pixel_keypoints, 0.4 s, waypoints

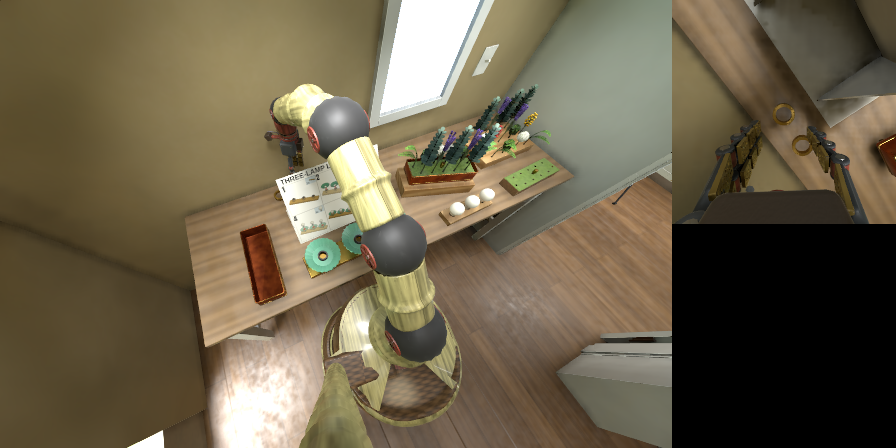R -173 -236 972, 0 47 88, -14 87 -47, 69. Base. Camera 896, 0 -47 -88

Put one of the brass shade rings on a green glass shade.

R460418619466432605461454609
